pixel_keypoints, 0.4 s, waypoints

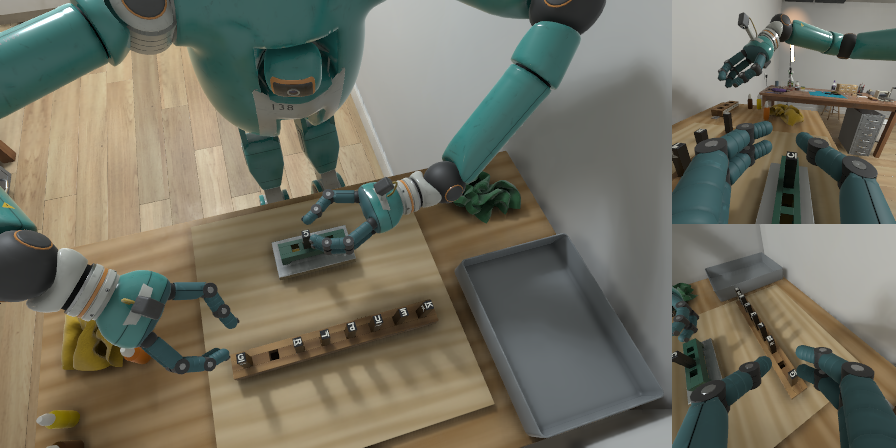R -154 151 500, 73 46 50, -24 87 -44, 26, tips 0 -22 146, 12 21 146, -12 21 146. L -33 9 618, -93 34 -10, -35 -85 40, 25, tips 0 22 146, 12 -21 147, -12 -20 147. Base. Camera 1551, 3 -45 -89

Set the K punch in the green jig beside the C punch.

R295619498391638500377694496t500500499i500500500m500500500 L536473454469523429487559435t500500500i500499500m500499500 B500500500
